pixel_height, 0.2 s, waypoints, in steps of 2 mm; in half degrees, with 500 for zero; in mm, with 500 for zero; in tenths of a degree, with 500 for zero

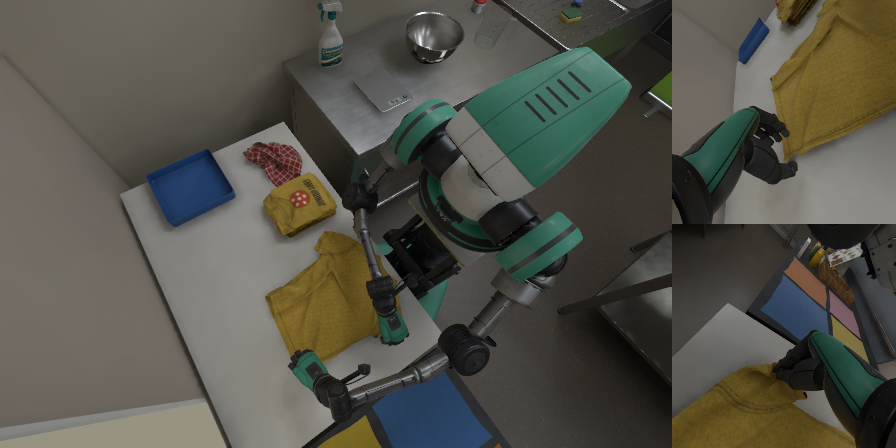R 230 1050 139, 2 100 -2, 48 -3 -88, 0, tips 14 44 124, 22 50 126, 2 50 126, -12 47 122, -28 49 110. L -24 1053 36, -14 99 -6, 59 3 -81, 41, tips 14 -19 124, 22 -75 126, 4 -75 126, -13 -75 121, -28 -77 109. Base. Camera 1916, 5 90 43, 100 -5 0

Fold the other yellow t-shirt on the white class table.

R392330433500500500500t505532483i497481491m503490495r500500500l500500500 L309366428500500500499t501499500i499501499m500500500r500500500l500501500 B500500500
